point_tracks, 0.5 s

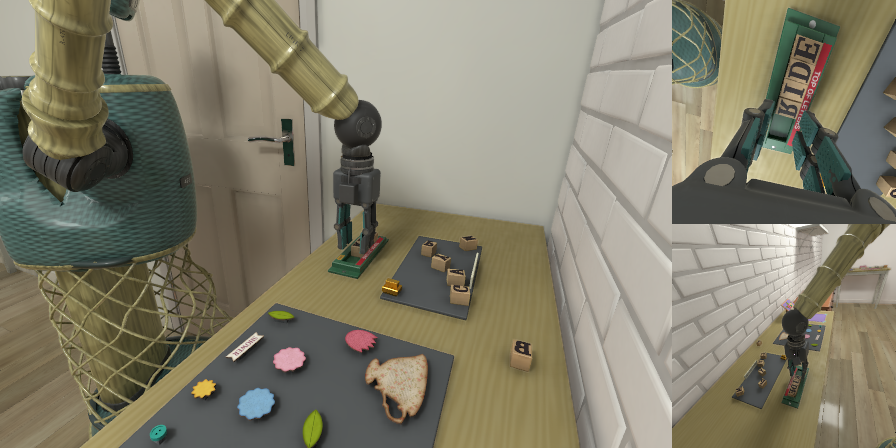R 42 32 726, 1 92 38, 90 16 -41, 36. Base. Camera 355, -1 -93 -38
0: (355.8, 182.4, 0.680)
1: (342.7, 235.8, 0.737)
2: (367.6, 240.6, 0.714)
base: (0.000, 0.000, 0.000)

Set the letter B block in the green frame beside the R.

0: (373.7, 177.8, 0.632)
1: (357.3, 236.6, 0.684)
2: (386.1, 239.1, 0.672)
